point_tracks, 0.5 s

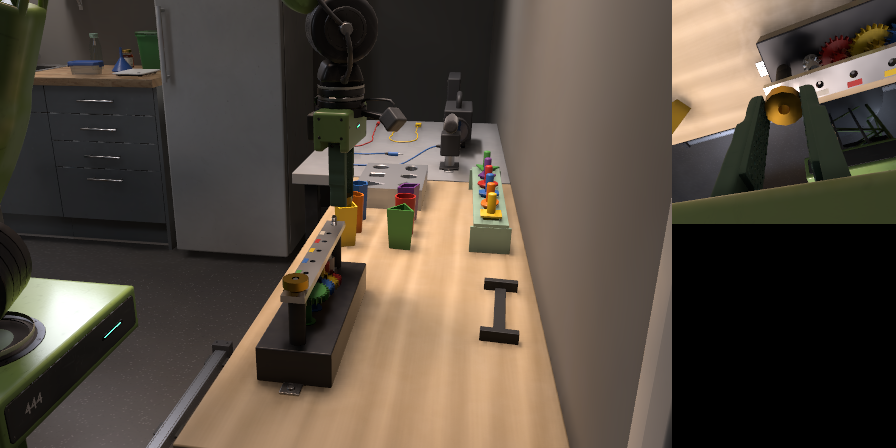R 8 -30 922, 1 94 33, -26 32 -91, 27. Base. Camera 426, 0 -94 -33
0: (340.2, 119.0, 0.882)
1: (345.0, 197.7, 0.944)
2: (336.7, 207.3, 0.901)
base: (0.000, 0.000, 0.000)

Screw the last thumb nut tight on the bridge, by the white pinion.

0: (332.5, 127.8, 0.893)
1: (333.4, 207.7, 0.942)
2: (332.9, 212.0, 0.923)
